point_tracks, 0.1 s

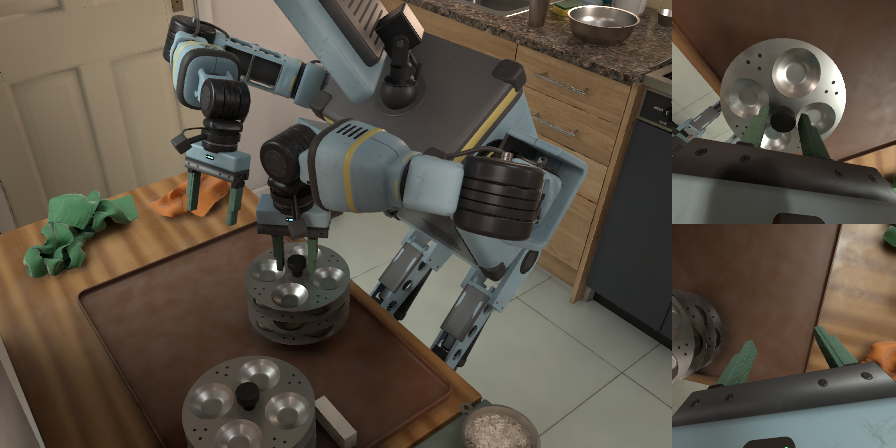R -230 -24 1172, -18 93 33, -87 -30 40, 82. L -66 65 1046, -1 80 59, -100 -6 8, 41. Base. Camera 796, 0 -81 -59
0: (218.3, 147.4, 1.133)
1: (232.9, 218.2, 1.152)
2: (189.6, 202.0, 1.193)
10: (292.7, 202.4, 0.975)
11: (276.9, 260.8, 1.049)
12: (313.6, 263.3, 1.044)
base: (0.000, 0.000, 0.000)

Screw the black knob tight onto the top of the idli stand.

0: (218.3, 147.3, 1.133)
1: (232.9, 218.1, 1.152)
2: (189.6, 202.0, 1.192)
10: (292.7, 202.0, 0.974)
11: (288.8, 261.3, 1.047)
12: (301.6, 262.1, 1.045)
